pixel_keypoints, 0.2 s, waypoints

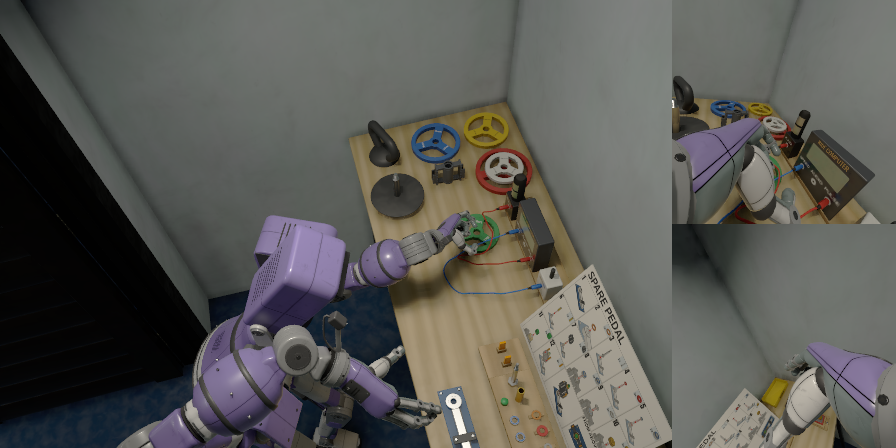R 136 267 1144, 76 -2 65, 43 76 -48, 96, tips 15 -12 123, 21 106 124, 4 106 125, -13 107 122. L 380 34 1805, 85 34 40, -8 84 -54, 32, tips 15 -14 108, 16 -80 109, 7 -43 74, -10 -40 66. Base. Camera 2575, -13 -54 -83

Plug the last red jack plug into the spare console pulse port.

done
